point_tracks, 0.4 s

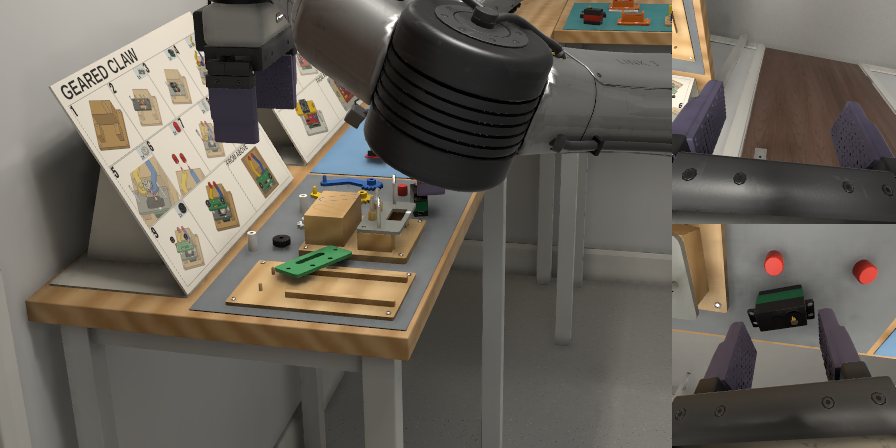R 130 -65 1592, 4 92 38, -8 -38 92, 56. L -71 -102 1011, 4 92 38, -28 38 -88, 94. Camera 605, -4 -92 -38
0: (425.5, 95.6, 1.546)
1: (430.6, 186.6, 1.556)
2: (422.0, 168.2, 1.627)
10: (246.3, -23.5, 0.965)
11: (233.4, 129.7, 0.960)
12: (276.4, 93.0, 1.061)

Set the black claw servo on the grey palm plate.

0: (425.9, 100.9, 1.548)
1: (430.4, 190.7, 1.563)
2: (422.7, 174.0, 1.626)
10: (246.5, -23.5, 0.965)
11: (233.6, 129.8, 0.960)
12: (276.6, 93.0, 1.061)
